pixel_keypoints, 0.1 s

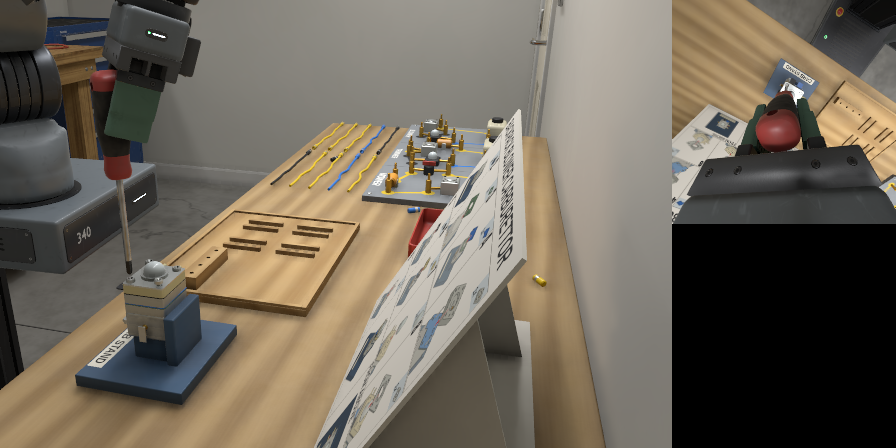R -199 -97 610, -29 93 22, -43 -33 84, 33. Base. Camera 1221, 1 -93 -36

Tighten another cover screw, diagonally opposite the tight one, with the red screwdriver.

R307153530294345535281340479 B500500500
